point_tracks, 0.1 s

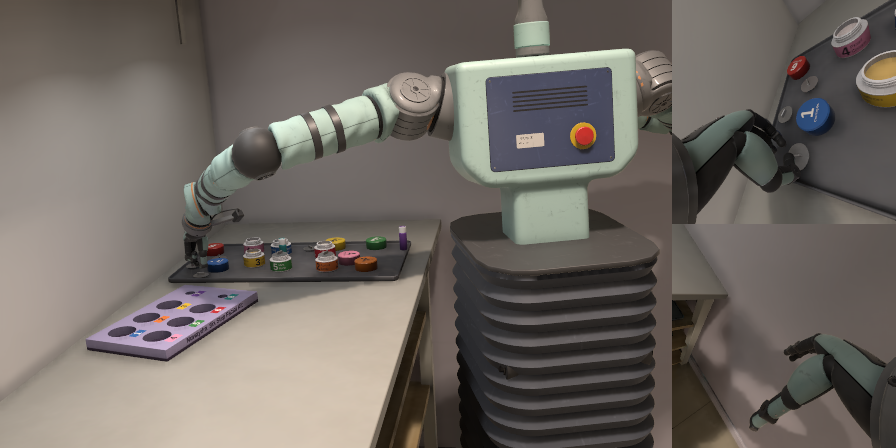R 504 -139 1892, 8 97 25, -7 -24 97, 81, tips 13 -10 103, 18 89 104, 3 90 105. L -308 100 1779, 8 97 24, 56 15 -81, 5, tips 15 -27 90, 15 -53 91, 6 -36 62. Base. Camera 544, -8 -96 -25
0: (545.1, 114.8, 1.863)
1: (552.8, 168.7, 1.844)
2: (539.2, 161.5, 1.941)
3: (0.013, -0.010, 0.103)
4: (0.018, 0.089, 0.104)
5: (0.003, 0.090, 0.105)
10: (191.4, 215.8, 1.751)
11: (200.3, 268.7, 1.769)
12: (195.6, 266.5, 1.789)
13: (0.015, -0.027, 0.090)
14: (0.015, -0.053, 0.091)
15: (0.006, -0.036, 0.062)
base: (0.000, 0.000, 0.000)

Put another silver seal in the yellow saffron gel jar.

0: (545.1, 114.8, 1.863)
1: (552.8, 168.6, 1.844)
2: (539.2, 161.5, 1.941)
10: (191.2, 219.2, 1.752)
11: (198.9, 272.2, 1.770)
12: (196.6, 269.3, 1.793)
